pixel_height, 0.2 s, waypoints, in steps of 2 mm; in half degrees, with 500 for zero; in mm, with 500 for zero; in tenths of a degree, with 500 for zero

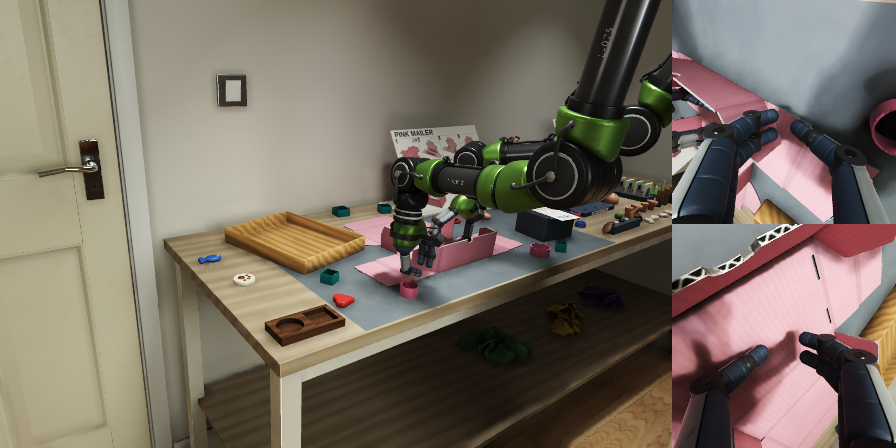R 296 445 1176, -50 86 -10, -84 -51 -17, 33, tips 0 -26 146, 12 25 147, -12 24 147. L 212 443 1022, 37 84 40, -58 54 -61, 12, tips 0 16 145, 12 -14 146, -12 -13 146. Base. Camera 1277, 1 32 95, 100 -3 0

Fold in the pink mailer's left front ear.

R442246411499500500517t500483503i500500500m500500500 L420260415500540500501t500500501i500500500m500499500 B500500500
